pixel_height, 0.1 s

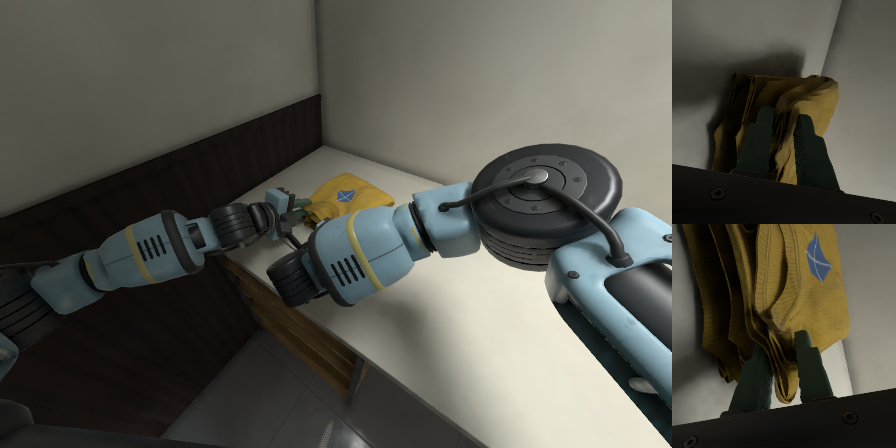R 16 393 368, 39 38 84, 27 -92 29, 19. L -82 391 455, 56 40 73, 27 -92 30, 19. Base. Head 5 45. Camera 443, 0 71 71, 100 0 0

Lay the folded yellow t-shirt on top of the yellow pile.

R344228050 L305205052 B500500500 E500500
